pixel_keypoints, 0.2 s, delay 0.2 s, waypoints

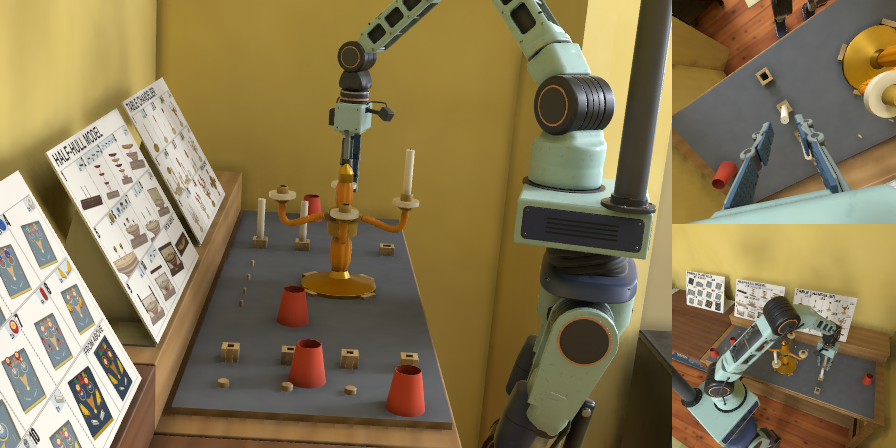R 28 -88 2098, -6 97 26, -28 23 -93, 40. Base. Camera 1418, 6 -96 -26

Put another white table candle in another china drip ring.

R515363500515440499508446502 B499500500
